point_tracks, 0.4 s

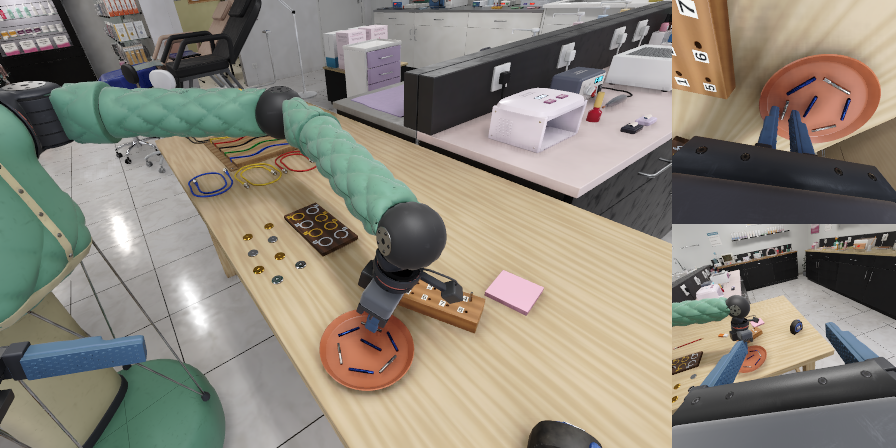R -141 124 214, 95 -6 31, 30 46 -84, 110. L 68 163 594, -14 71 69, -53 53 -66, 16. Camera 511, -10 -81 -57
0: (-164.0, 480.3, 0.177)
1: (127.9, 345.1, 0.268)
2: (71.8, 558.0, 0.160)
10: (392.5, 275.8, 0.511)
11: (369.8, 325.8, 0.582)
12: (379.3, 310.9, 0.605)

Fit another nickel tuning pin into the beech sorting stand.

0: (-164.5, 480.6, 0.177)
1: (127.7, 345.3, 0.268)
2: (71.2, 558.3, 0.160)
10: (393.4, 281.4, 0.515)
11: (370.7, 330.4, 0.586)
12: (380.1, 315.4, 0.610)
